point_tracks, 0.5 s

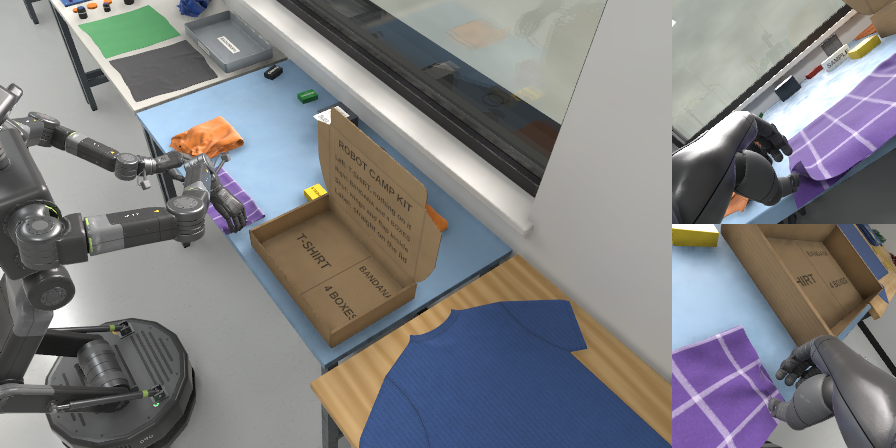R -329 -7 1844, -9 64 76, 85 45 -27, 24, tips 15 27 124, 21 66 126, 4 66 126, -13 67 121, -28 69 109. L -507 -170 1998, 45 39 81, -74 66 10, 23, tips 15 -28 124, 21 -66 125, 4 -66 125, -13 -67 122, -27 -69 109. Base. Camera 1385, 1 -68 -74
0: (230.8, 195.5, 1.752)
1: (227.1, 217.7, 1.850)
2: (238.1, 223.7, 1.838)
3: (0.015, 0.027, 0.124)
4: (0.021, 0.066, 0.126)
5: (0.004, 0.066, 0.126)
6: (-0.013, 0.067, 0.121)
7: (-0.028, 0.069, 0.109)
10: (165.8, 157.8, 1.901)
11: (185.0, 178.4, 2.000)
12: (193.9, 170.1, 1.996)
13: (0.015, -0.028, 0.124)
14: (0.021, -0.066, 0.125)
15: (0.004, -0.066, 0.125)
16: (-0.013, -0.067, 0.122)
17: (-0.027, -0.069, 0.109)
base: (0.000, 0.000, 0.000)

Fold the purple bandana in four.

0: (231.5, 183.1, 1.689)
1: (226.6, 207.3, 1.786)
2: (241.4, 213.5, 1.774)
3: (0.015, 0.022, 0.124)
4: (0.021, 0.072, 0.126)
5: (0.004, 0.072, 0.126)
6: (-0.013, 0.072, 0.121)
7: (-0.028, 0.074, 0.109)
10: (155.7, 139.5, 1.880)
11: (173.1, 163.7, 1.978)
12: (185.0, 154.2, 1.973)
13: (0.015, -0.022, 0.125)
14: (0.021, -0.072, 0.125)
15: (0.004, -0.072, 0.125)
16: (-0.013, -0.072, 0.122)
17: (-0.027, -0.074, 0.109)
